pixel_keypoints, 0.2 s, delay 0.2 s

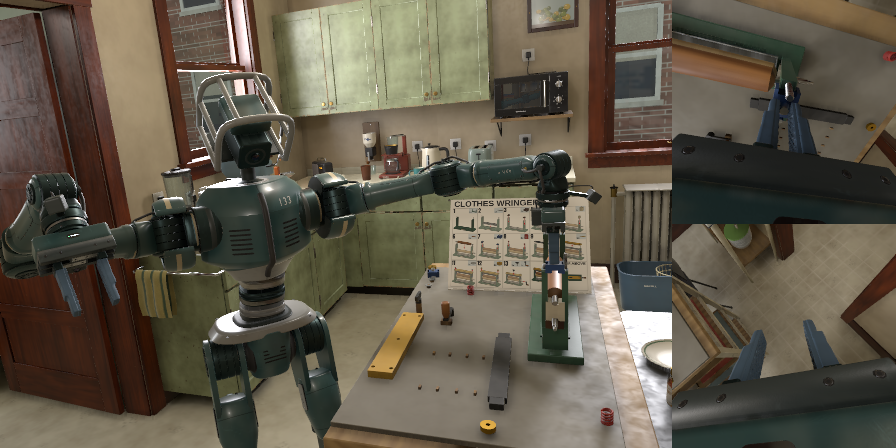R -368 118 820, 48 82 -32, -78 22 -59, 45. L 491 75 1211, 11 97 22, -36 25 -90, 12. Base. Camera 655, -10 -97 -23

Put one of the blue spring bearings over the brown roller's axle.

R235517500 L714473501716553503715549498 B500500500
